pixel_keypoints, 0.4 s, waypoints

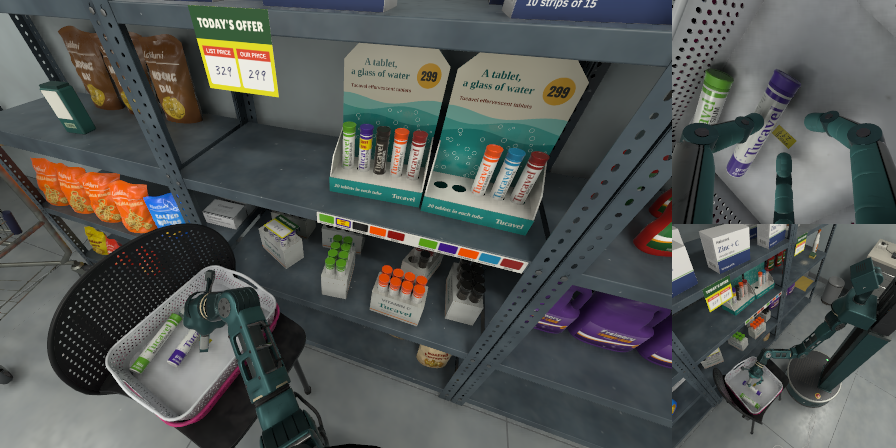R -333 271 754, -33 61 72, 89 46 2, 50, tips 0 -33 153, 29 17 152, -29 17 153. Base. Head 9 43. Camera 851, 0 -74 -68

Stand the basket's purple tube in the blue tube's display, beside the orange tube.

R367626503353643503381663503t500500500i500500500m500500500
